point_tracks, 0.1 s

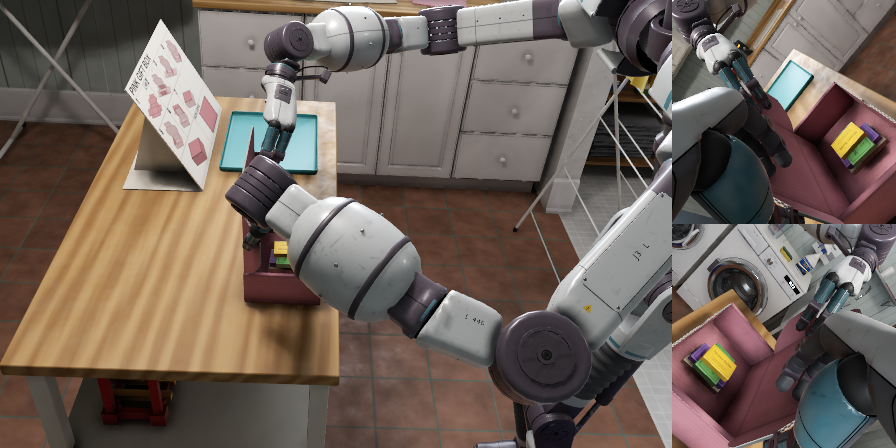R -146 -133 1386, -36 85 40, 12 46 -88, 45, tips 20 24 153, 30 90 155, 6 90 154. L -147 8 1203, -35 59 73, -15 73 -67, 45, tips 19 -25 153, 30 -90 155, 6 -91 154. Base. Camera 1772, 6 -79 -61
0: (284.2, 107.6, 1.339)
1: (265.2, 154.1, 1.415)
2: (265.9, 165.9, 1.358)
3: (0.020, 0.024, 0.153)
4: (0.030, 0.090, 0.155)
5: (0.006, 0.090, 0.154)
10: (272.5, 185.6, 1.116)
11: (250.1, 240.8, 1.181)
12: (258.2, 214.6, 1.225)
13: (0.019, -0.025, 0.153)
14: (0.030, -0.090, 0.155)
15: (0.006, -0.091, 0.154)
base: (0.000, 0.000, 0.000)

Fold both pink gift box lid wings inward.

0: (291.3, 109.8, 1.336)
1: (269.3, 155.4, 1.410)
2: (265.8, 165.3, 1.352)
3: (0.022, 0.026, 0.153)
4: (0.030, 0.090, 0.154)
5: (0.005, 0.090, 0.154)
10: (281.7, 185.0, 1.122)
11: (255.6, 238.5, 1.186)
12: (258.4, 212.0, 1.226)
13: (0.023, -0.027, 0.153)
14: (0.030, -0.090, 0.154)
15: (0.006, -0.090, 0.154)
